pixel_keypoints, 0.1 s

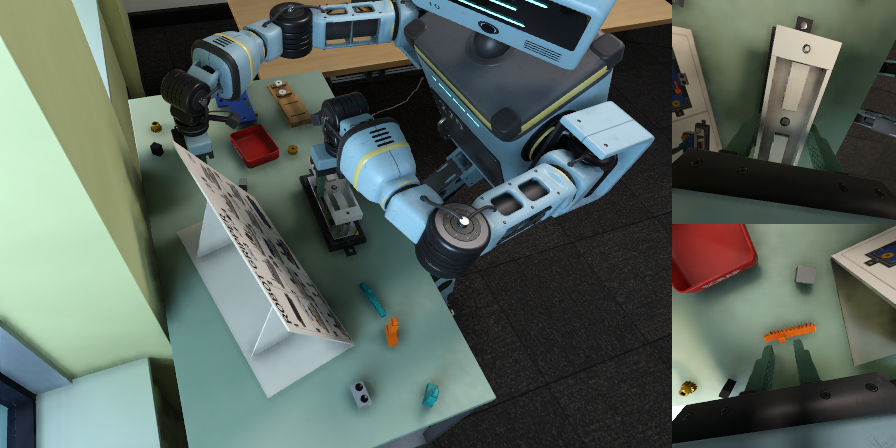R -309 -133 1060, -10 58 81, 40 77 -50, 27. L -1 -82 1022, -9 58 81, 93 -23 27, 60. Base. Camera 874, 9 -58 -81

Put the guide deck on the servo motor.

R358354500 L503392510512443507484453510
